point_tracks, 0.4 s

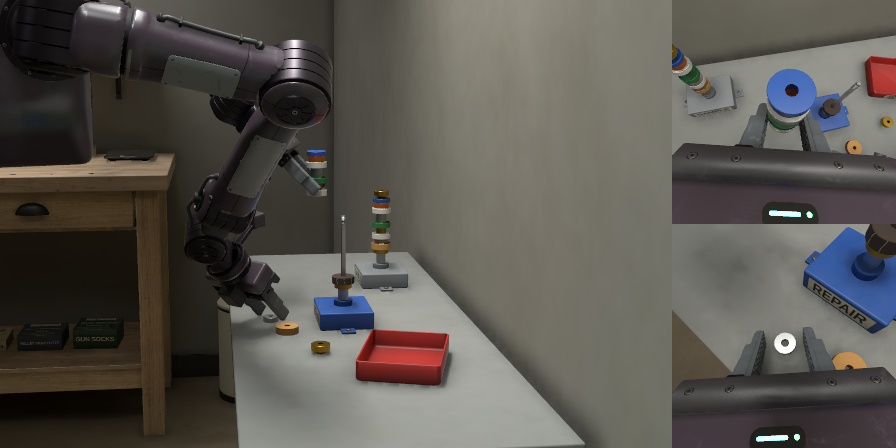R -112 145 1678, 43 60 68, 79 11 -60, 42. L -38 -69 1759, 69 72 1, -17 18 -97, 34. Base. Camera 467, 0 -98 -18
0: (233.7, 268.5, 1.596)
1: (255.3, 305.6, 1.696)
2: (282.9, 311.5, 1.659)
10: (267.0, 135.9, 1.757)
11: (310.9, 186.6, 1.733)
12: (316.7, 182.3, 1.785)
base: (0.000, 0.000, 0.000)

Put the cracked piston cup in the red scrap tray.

0: (247.7, 246.3, 1.574)
1: (267.2, 284.5, 1.676)
2: (298.6, 290.8, 1.635)
10: (266.8, 135.6, 1.757)
11: (312.6, 184.9, 1.749)
12: (314.8, 183.3, 1.769)
